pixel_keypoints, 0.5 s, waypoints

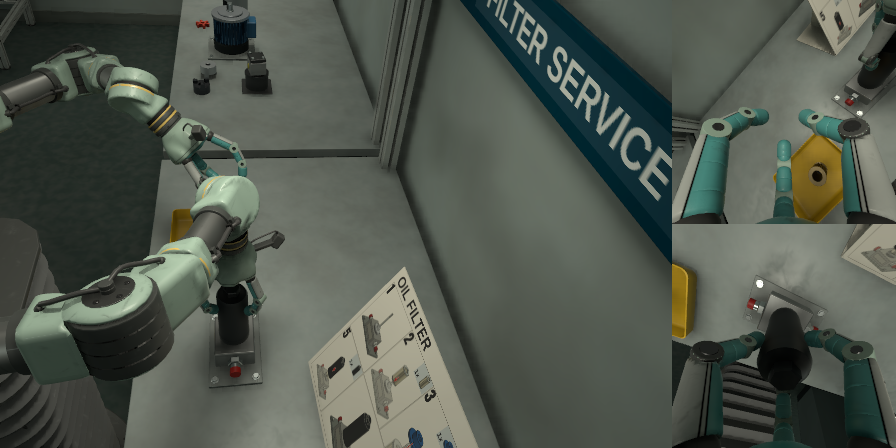R -188 138 967, -11 72 68, 6 69 -72, 51, tips 0 -33 146, 30 17 146, -29 16 146. L -209 -83 1053, 66 65 38, -23 65 -72, 40, tips 0 28 147, 25 -14 147, -24 -14 146. Base. Camera 931, 10 -72 -68

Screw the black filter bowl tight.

R394546499411608482381618516t500521492i472485487m527487488 L347371500387450498399421502t500500500i501500500m500500500 B500500500
